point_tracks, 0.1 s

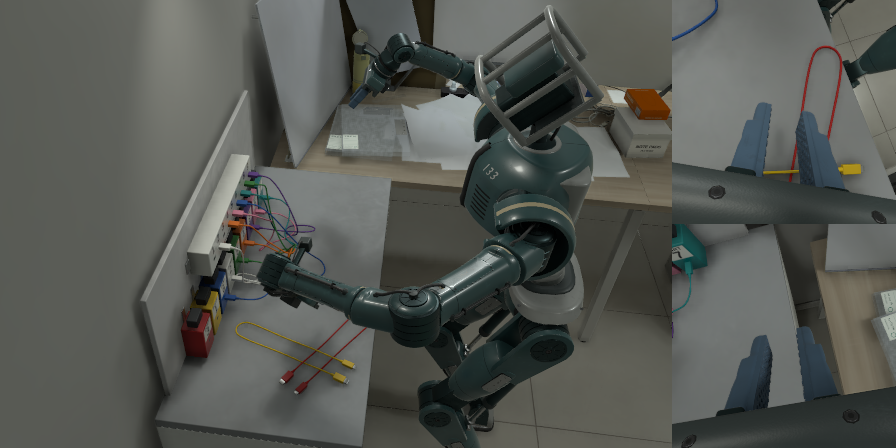R 52 -352 1812, -58 56 59, 13 -65 75, 22. L -44 162 1423, 36 33 87, 78 41 -47, 22. Base. Camera 1175, 2 -76 -65
0: (379.2, 70.5, 1.741)
1: (352.3, 103.7, 1.796)
2: (353.9, 96.3, 1.828)
10: (293.3, 281.8, 1.318)
11: (322.7, 299.4, 1.413)
12: (308.3, 290.6, 1.433)
base: (0.000, 0.000, 0.000)

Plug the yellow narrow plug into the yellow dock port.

0: (379.2, 70.6, 1.741)
1: (352.3, 103.8, 1.797)
2: (353.9, 96.4, 1.828)
10: (292.3, 284.6, 1.319)
11: (324.3, 305.6, 1.406)
12: (312.0, 295.1, 1.430)
